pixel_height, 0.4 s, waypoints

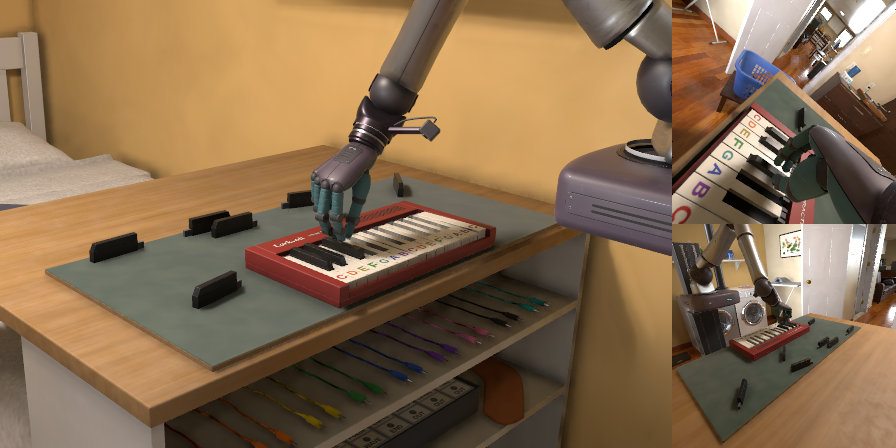R 23 423 1208, -4 100 -1, -69 -3 -72, 9, tips 15 34 125, 24 58 126, 6 57 125, -10 40 65, -21 39 59. Base. Camera 496, 1 32 95, 100 -3 0

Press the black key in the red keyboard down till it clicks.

R344231070500500496491t500509500i500492500m500494500r500500501l500500501
